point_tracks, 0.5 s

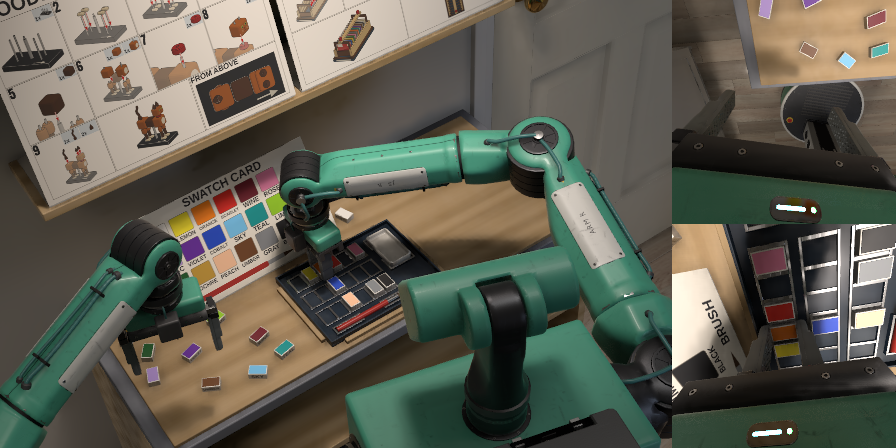R -26 72 1799, 13 69 71, 55 55 -63, 29. L -230 186 1509, 8 72 69, 95 -28 17, 110. Base. Camera 1331, -8 -71 -70
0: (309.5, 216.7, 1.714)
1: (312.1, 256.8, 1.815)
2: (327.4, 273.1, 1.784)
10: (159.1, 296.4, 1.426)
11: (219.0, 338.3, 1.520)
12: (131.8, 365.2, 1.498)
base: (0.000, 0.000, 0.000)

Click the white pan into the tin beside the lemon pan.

0: (309.6, 216.3, 1.714)
1: (310.0, 254.0, 1.819)
2: (329.9, 275.3, 1.779)
10: (158.8, 296.0, 1.427)
11: (218.8, 338.0, 1.521)
12: (131.5, 364.8, 1.499)
